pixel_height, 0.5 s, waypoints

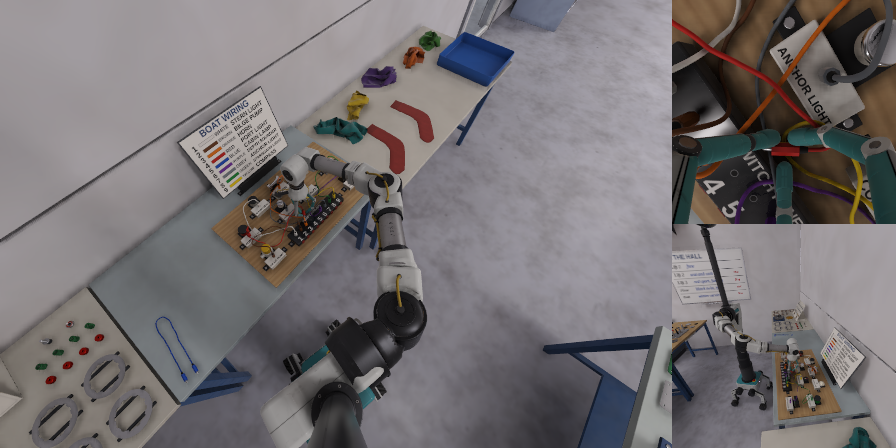R -157 1071 616, -1 100 -5, 22 5 97, 18, tips 0 -11 199, 10 5 199, -21 13 199. Base. Camera 1100, 0 89 46, 100 0 0

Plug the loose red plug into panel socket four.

R301213022500500500501t500501500i500500500m500500500
